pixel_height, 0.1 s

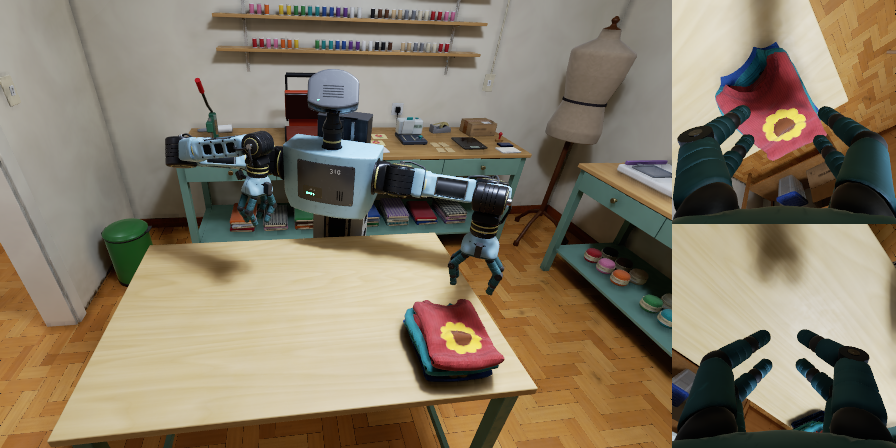R -214 557 916, -7 99 -12, 62 14 77, 27, tips 18 -22 131, 19 22 131, -19 21 131, -19 -22 131. L 364 586 692, 2 99 -13, 89 -7 -45, 70, tips 18 43 131, 19 -43 131, -19 -43 131, -19 43 131. Base. Camera 788, 2 53 85, 100 -4 0

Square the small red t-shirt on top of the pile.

R256217231500500500499t500500500i500500500m500501500r500500500 L474279201500499499501t500500500i500500500m500500500r500501500 B500500495
